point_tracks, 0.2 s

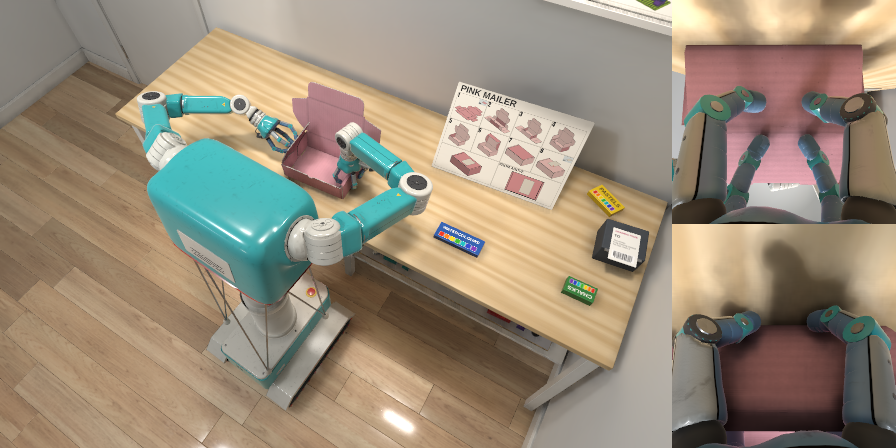R 49 -159 1644, 3 52 85, -96 26 -12, 54, tips 0 -34 123, 33 0 123, 0 34 123, -34 0 123. L -161 -284 1669, 79 59 14, 8 -33 94, 43, tips 0 28 123, 28 0 123, 0 -28 123, -27 0 123. Base. Camera 1322, -5 -53 -84
0: (348.8, 155.2, 1.542)
1: (359.2, 174.8, 1.649)
2: (338.9, 180.0, 1.640)
3: (0.000, -0.034, 0.123)
4: (0.033, 0.000, 0.123)
5: (0.000, 0.034, 0.123)
6: (-0.034, 0.000, 0.123)
10: (261.9, 121.3, 1.652)
11: (291.0, 141.0, 1.698)
12: (288.0, 144.1, 1.640)
13: (0.000, 0.028, 0.123)
14: (0.028, 0.000, 0.123)
15: (0.000, -0.028, 0.123)
16: (-0.027, 0.000, 0.123)
base: (0.000, 0.000, 0.000)

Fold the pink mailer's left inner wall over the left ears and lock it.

0: (348.6, 157.9, 1.553)
1: (359.6, 177.7, 1.658)
2: (339.3, 182.9, 1.650)
4: (0.034, 0.000, 0.123)
5: (0.000, 0.034, 0.124)
6: (-0.027, 0.000, 0.122)
10: (265.1, 120.8, 1.640)
11: (293.3, 141.3, 1.694)
12: (291.0, 145.0, 1.635)
14: (0.029, 0.000, 0.123)
16: (-0.029, 0.000, 0.123)
